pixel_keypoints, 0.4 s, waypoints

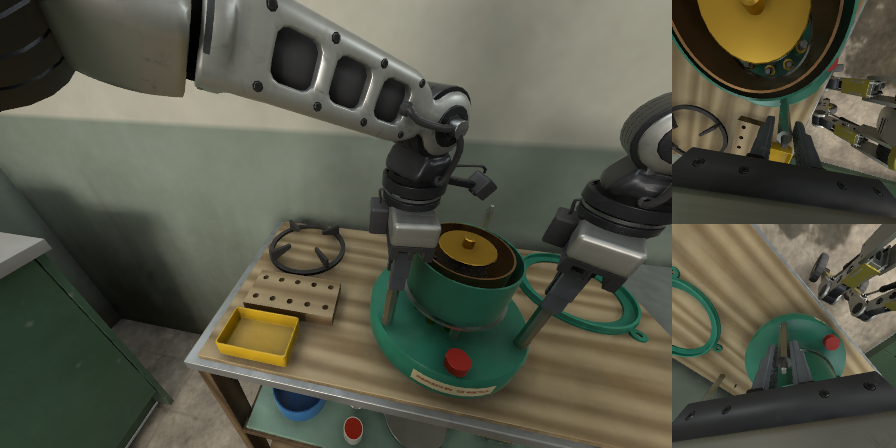R 287 95 331, 0 82 57, -68 42 -60, 17. L 86 69 364, 0 82 58, -10 57 -81, 26. Base. Camera 453, 0 -82 -58

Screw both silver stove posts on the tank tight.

R776492497730606463706606534 L573462499560582519557560481 B500500500
